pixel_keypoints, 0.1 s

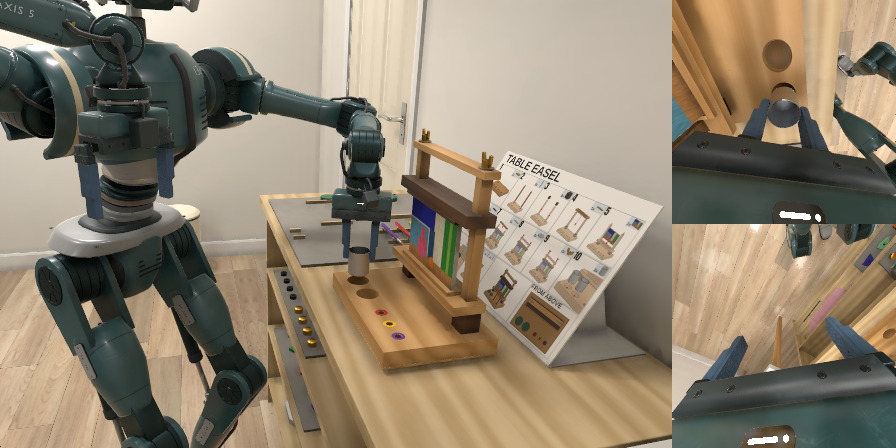R -282 -35 730, -4 94 33, 49 -27 83, 110. L 46 55 1031, -4 94 33, -99 -7 10, 40. Base. Camera 483, 4 -94 -33

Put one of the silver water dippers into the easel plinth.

R289330500 L526458503510543502535547502 B500500500
